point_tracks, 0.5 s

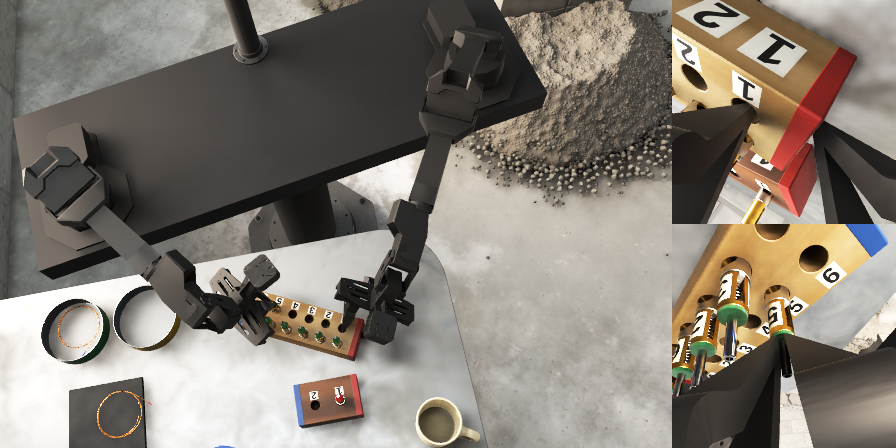R -125 151 1221, 47 5 88, -61 -70 36, 4. L 36 206 1242, -40 70 60, 91 37 18, 35. Camera 1275, -8 -38 -92
0: (229.9, 306.8, 1.115)
1: (272.4, 307.7, 1.216)
2: (265.1, 298.1, 1.225)
10: (381.3, 290.6, 1.170)
11: (366.8, 335.0, 1.247)
12: (340.6, 325.3, 1.237)

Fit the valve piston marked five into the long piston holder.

0: (230.2, 306.6, 1.115)
1: (274.9, 310.5, 1.214)
2: (263.0, 295.0, 1.228)
10: (381.5, 290.7, 1.170)
11: (364.7, 334.3, 1.246)
12: (343.2, 326.3, 1.238)
